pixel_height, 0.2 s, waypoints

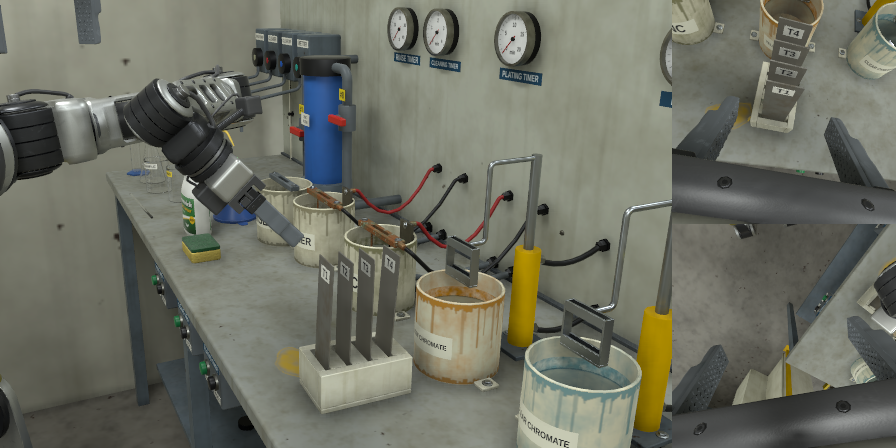R -262 34 638, 0 100 0, 34 0 94, 110. L -71 281 837, 63 73 26, 38 0 -93, 80. Camera 547, 0 32 95, 100 0 0

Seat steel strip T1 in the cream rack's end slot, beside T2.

R044034513 L280224266500499500500
